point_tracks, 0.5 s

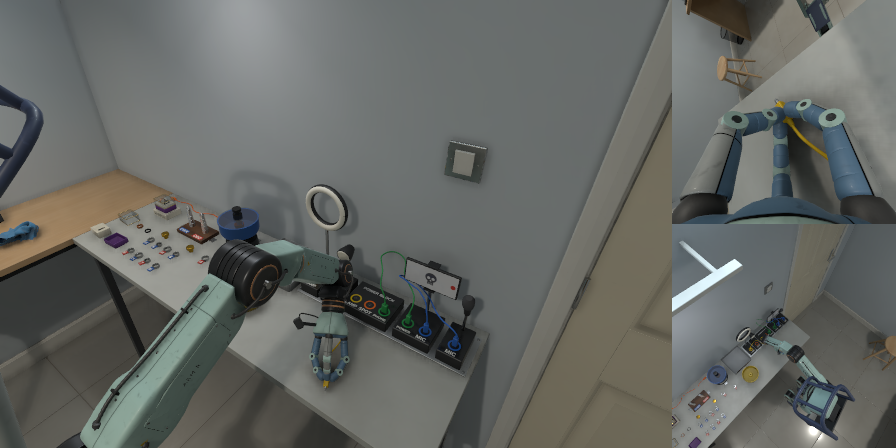R -21 368 903, -8 94 -32, 7 32 94, 4, tips 0 -7 143, 12 1 145, -11 1 145. Base. Camera 818, -1 -84 -54
0: (330.6, 323.5, 0.942)
1: (325.9, 374.7, 0.892)
2: (326.8, 374.1, 0.915)
3: (0.000, -0.007, 0.143)
4: (0.012, 0.001, 0.145)
5: (-0.011, 0.001, 0.145)
base: (0.000, 0.000, 0.000)

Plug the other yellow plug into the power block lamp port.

0: (330.5, 315.9, 0.927)
1: (325.7, 367.5, 0.879)
2: (326.5, 367.2, 0.898)
3: (0.000, 0.000, 0.140)
4: (-0.008, -0.005, 0.133)
5: (0.009, -0.005, 0.132)
